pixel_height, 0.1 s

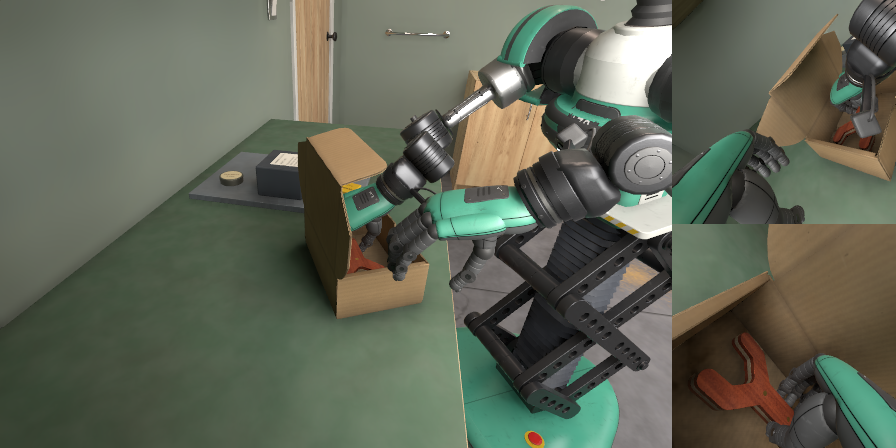R 34 397 579, -9 94 33, -96 0 -28, 24, tips 16 23 124, 22 62 126, 4 63 125, -13 58 122, -28 58 109. L 118 273 357, -19 98 6, 93 20 -31, 50, tips 15 -15 124, 21 -80 125, 4 -80 126, -12 -80 122, -28 -82 110. Base. Camera 425, 1 51 86, 100 -2 0

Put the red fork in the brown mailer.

R348252018500500500485t499519495i499489496m500495498r501496498l500500500 L430269152500500500499t500500499i500500500m500500500r500499500l500500500 B500500500
